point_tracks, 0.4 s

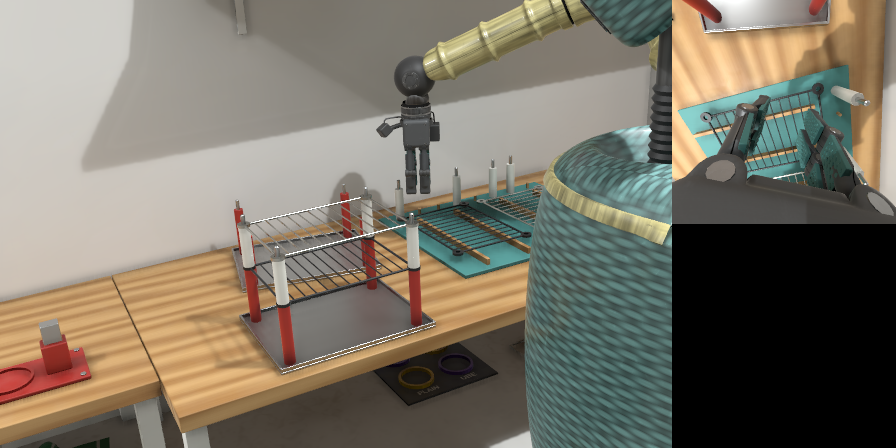R 181 -93 1644, 7 93 37, 13 -37 92, 47. Base. Camera 651, -8 -93 -36
0: (415.6, 127.5, 1.600)
1: (417.0, 185.7, 1.613)
2: (417.8, 175.9, 1.675)
base: (0.000, 0.000, 0.000)

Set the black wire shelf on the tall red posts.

0: (438.0, 133.3, 1.597)
1: (443.7, 191.2, 1.609)
2: (435.0, 182.1, 1.670)
